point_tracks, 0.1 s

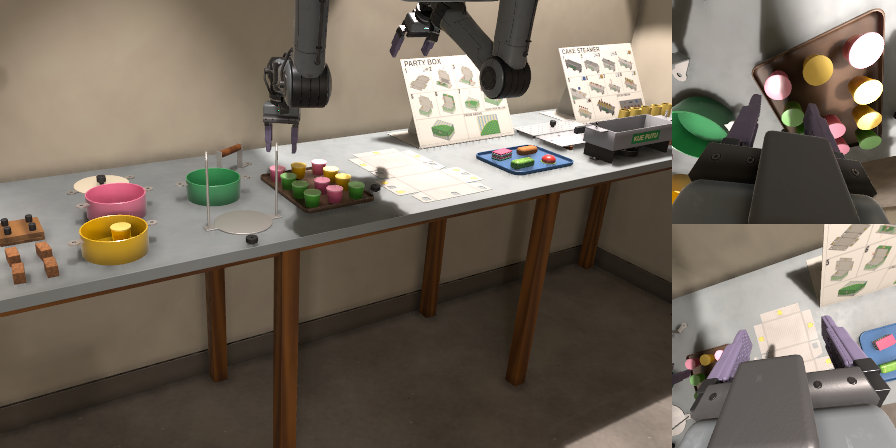R 213 -503 1965, -26 54 80, 91 -13 39, 94. L -149 -209 1850, -5 91 40, 100 7 -4, 58. Base. Camera 1469, 4 -91 -41
0: (423.8, 17.3, 1.869)
1: (391.3, 50.2, 1.943)
2: (425.6, 48.9, 1.987)
10: (281.1, 103.0, 1.802)
11: (294.8, 147.2, 1.849)
12: (266.3, 145.4, 1.852)
base: (0.000, 0.000, 0.000)

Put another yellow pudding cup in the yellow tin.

0: (423.8, 17.3, 1.869)
1: (391.3, 50.2, 1.943)
2: (425.6, 49.0, 1.987)
10: (294.3, 104.2, 1.832)
11: (307.6, 147.6, 1.879)
12: (279.6, 146.0, 1.883)
